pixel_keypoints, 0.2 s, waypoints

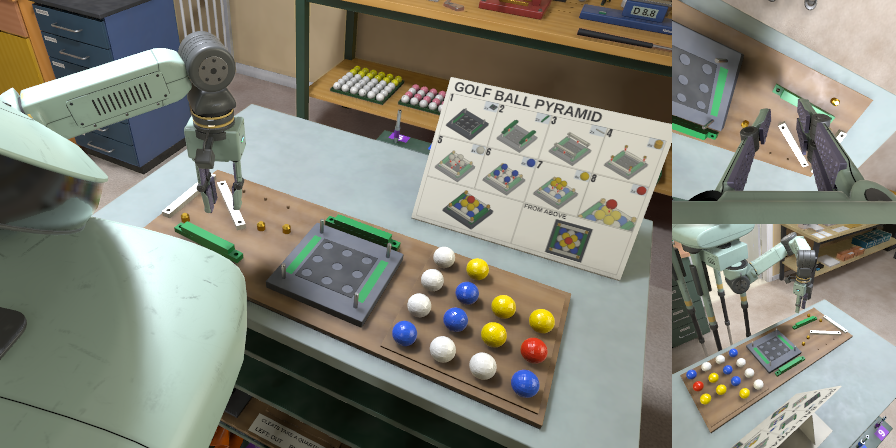R -196 -45 908, -4 77 64, -100 -6 1, 33. Base. Camera 703, 4 -77 -64

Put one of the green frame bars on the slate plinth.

R378375509401463512370464504
